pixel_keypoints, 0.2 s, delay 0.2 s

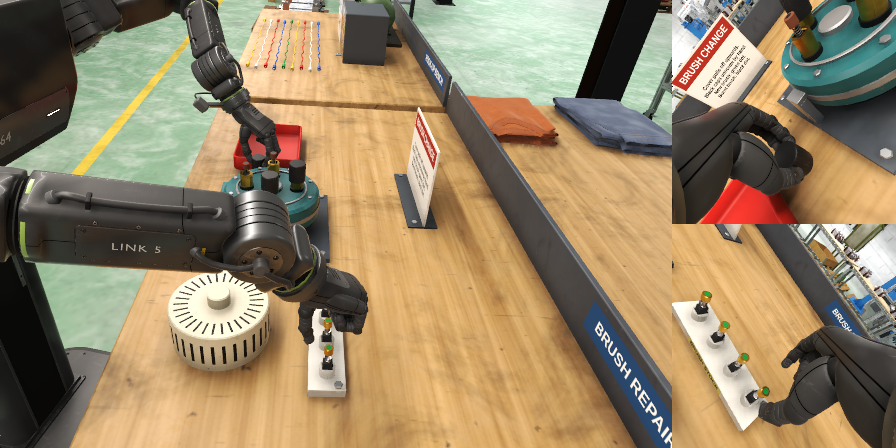R -6 133 625, -7 83 56, 91 -18 38, 30, tips 13 10 105, 12 69 105, 5 37 62, -9 33 56, -18 33 50. L -166 -138 1063, -7 82 57, -96 -21 18, 22, tips 13 -22 104, 21 -57 105, 5 -57 105, -9 -36 47, -18 -35 43. Base. Camera 1435, 7 -82 -56

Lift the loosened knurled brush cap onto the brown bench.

R501543500474664499514648501t500500500i500501500m500500500r500500500l500500500 L422344520417419517428424518t500499500i500500500m500500500r500501500l501501500 B500500500
